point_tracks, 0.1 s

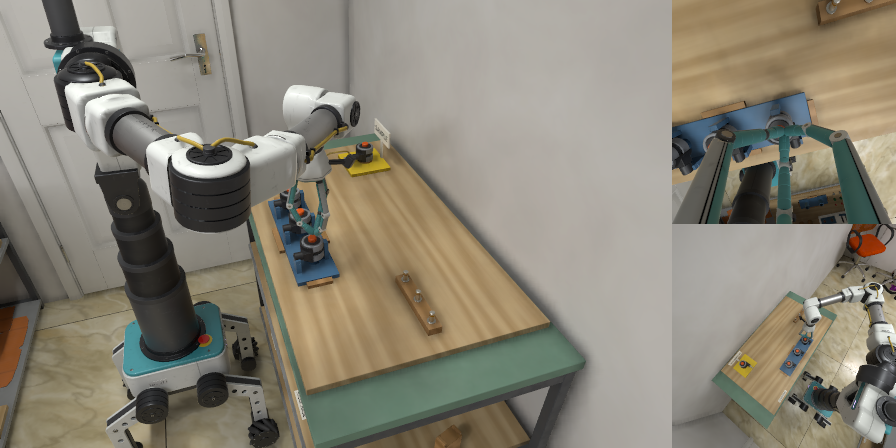R -47 13 1104, 3 81 58, -47 53 -71, 0, tips 0 -6 199, 6 3 199, -4 3 199. Base. Camera 782, -3 -81 -59
0: (310.8, 182.9, 1.034)
1: (316.2, 226.2, 1.111)
2: (311.9, 231.0, 1.096)
3: (0.000, -0.006, 0.199)
4: (0.006, 0.003, 0.199)
5: (-0.004, 0.003, 0.199)
base: (0.000, 0.000, 0.000)

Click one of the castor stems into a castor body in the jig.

0: (328.5, 184.9, 1.000)
1: (335.4, 226.4, 1.086)
2: (325.7, 237.5, 1.054)
3: (0.000, -0.019, 0.199)
4: (0.016, 0.010, 0.199)
5: (-0.017, 0.010, 0.200)
